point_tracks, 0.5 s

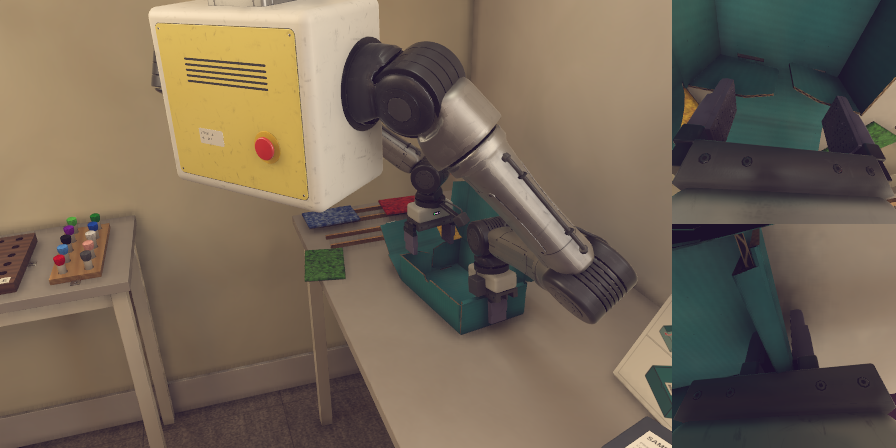R 328 187 1260, 11 94 32, 39 25 -88, 16. L 223 43 1436, 6 90 44, -90 24 -36, 90. Base. Camera 1565, -6 -90 -44
0: (490.4, 259.4, 1.222)
1: (486.9, 309.1, 1.276)
2: (497.7, 315.8, 1.244)
10: (429.2, 194.7, 1.383)
11: (408.9, 246.8, 1.416)
12: (448.1, 235.3, 1.456)
base: (0.000, 0.000, 0.000)

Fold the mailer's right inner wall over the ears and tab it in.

0: (488.0, 260.9, 1.227)
1: (487.0, 312.1, 1.274)
2: (495.4, 316.9, 1.249)
10: (428.2, 196.7, 1.386)
11: (407.9, 248.6, 1.419)
12: (447.0, 237.1, 1.459)
base: (0.000, 0.000, 0.001)
